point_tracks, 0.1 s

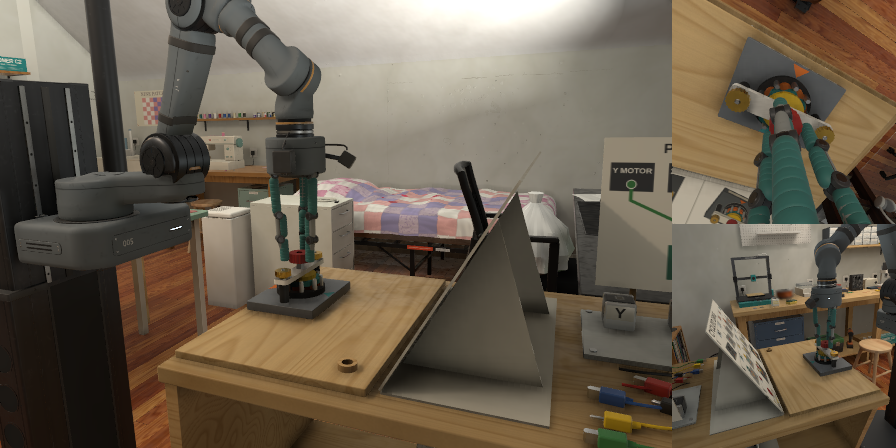R -64 48 897, 2 98 20, -72 -12 68, 37. Base. Camera 330, -2 -98 -20
0: (296.0, 182.4, 0.873)
1: (309.6, 253.1, 0.878)
2: (287.9, 247.9, 0.917)
base: (0.000, 0.000, 0.000)

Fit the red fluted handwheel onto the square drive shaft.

0: (296.1, 187.1, 0.874)
1: (309.1, 257.5, 0.881)
2: (288.8, 252.3, 0.917)
